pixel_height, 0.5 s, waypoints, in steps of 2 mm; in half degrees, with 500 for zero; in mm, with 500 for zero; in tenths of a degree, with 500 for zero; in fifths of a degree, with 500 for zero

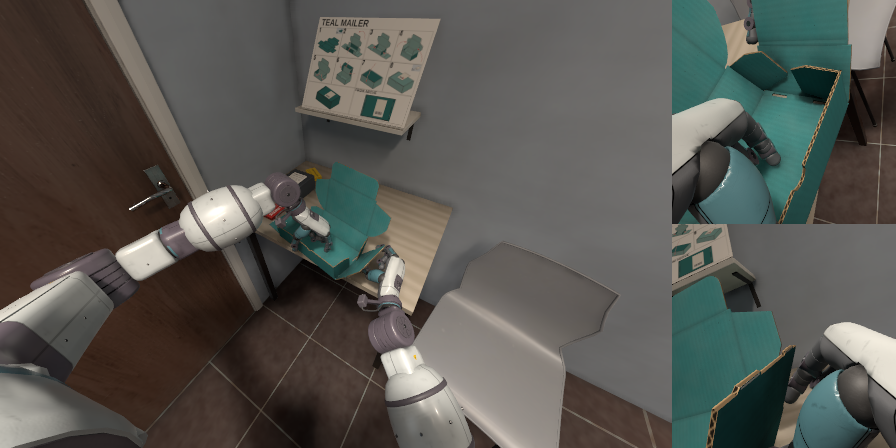R 119 587 458, -38 42 82, 73 -41 55, 32, tips 21 22 153, 21 95 155, 9 54 93. L -88 609 514, -23 97 -2, -96 -23 -14, 61, tips 21 -4 153, 21 -116 155, 9 -54 91. Base. Head 18 44. Camera 1424, 0 69 72, 100 0 0

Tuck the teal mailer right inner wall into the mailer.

R370256422521513475501t500499500i500500499m500500500 L310247407500500501499t499500500i501500500m500500500 B500500500
